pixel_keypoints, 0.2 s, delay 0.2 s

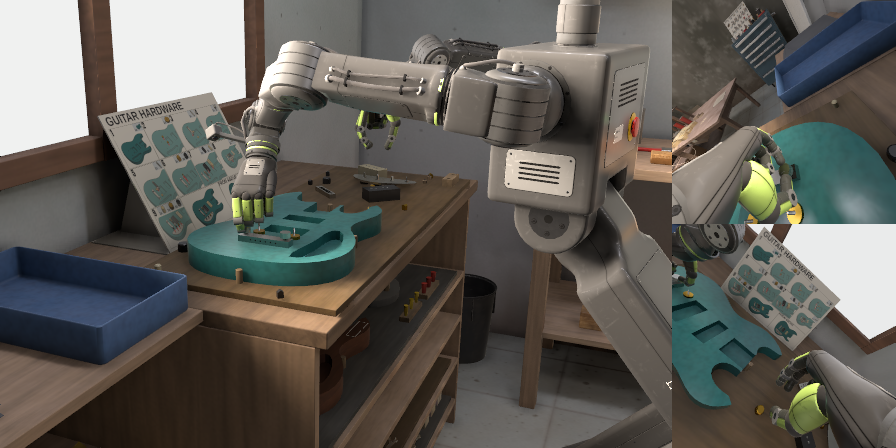R 93 -177 1654, -2 96 28, -96 -10 27, 27, tips 15 26 124, 24 68 125, 6 68 125, -10 40 66, -21 39 60. L -165 15 1398, -1 96 28, 15 -28 95, 5, tips 18 -32 106, 18 -61 108, 6 -43 70, -10 -40 62, -21 -40 56. Base. Camera 496, 1 -96 -29

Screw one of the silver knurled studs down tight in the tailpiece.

R543296500553380499530377500t500500500i500500500m500500500r500500499l500500500 L407416498414510493404511503t501492496i502508496m500500496r500500496l500500498 B500500500
